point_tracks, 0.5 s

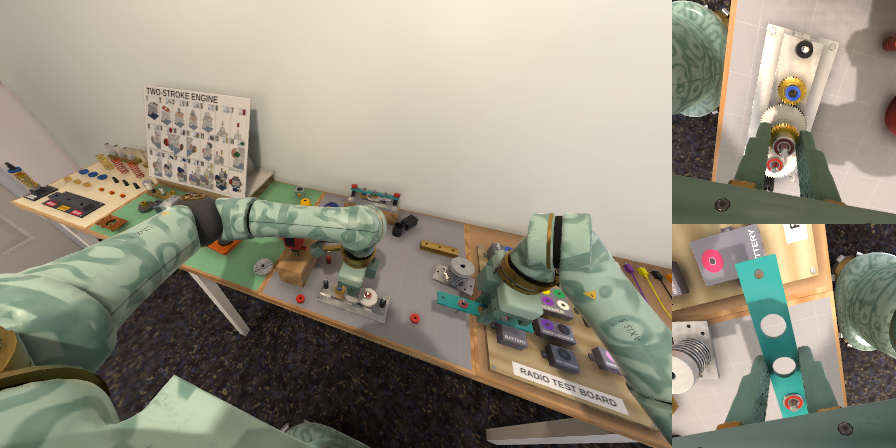R 294 171 445, -1 71 71, -34 66 -67, 27. L 44 152 550, 0 71 71, 34 -67 67, 24. Base. Head 20 45. Camera 561, 0 -71 -71
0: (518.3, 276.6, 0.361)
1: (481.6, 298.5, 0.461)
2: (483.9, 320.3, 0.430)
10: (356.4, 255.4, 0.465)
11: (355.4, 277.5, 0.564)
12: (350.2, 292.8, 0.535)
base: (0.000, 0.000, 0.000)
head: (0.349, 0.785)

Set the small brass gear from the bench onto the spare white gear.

0: (518.3, 276.5, 0.360)
1: (482.3, 304.4, 0.452)
2: (483.2, 313.6, 0.439)
10: (355.3, 262.3, 0.482)
11: (353.2, 286.4, 0.573)
12: (351.0, 293.3, 0.560)
